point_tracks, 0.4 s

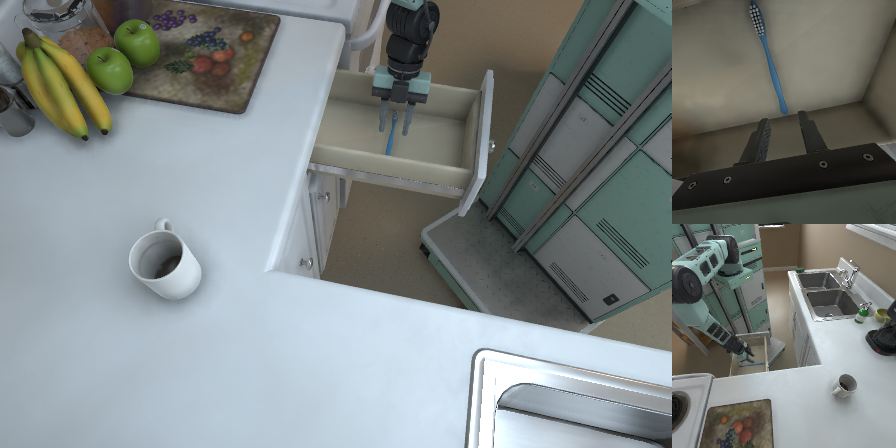R 125 -210 968, -7 75 66, 98 18 -10, 39. Camera 861, -1 -44 -90
0: (402.2, 72.0, 0.889)
1: (379.4, 123.8, 0.971)
2: (406.6, 128.1, 0.965)

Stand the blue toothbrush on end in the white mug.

0: (401.9, 75.1, 0.924)
1: (379.8, 124.2, 1.008)
2: (406.0, 128.5, 1.002)
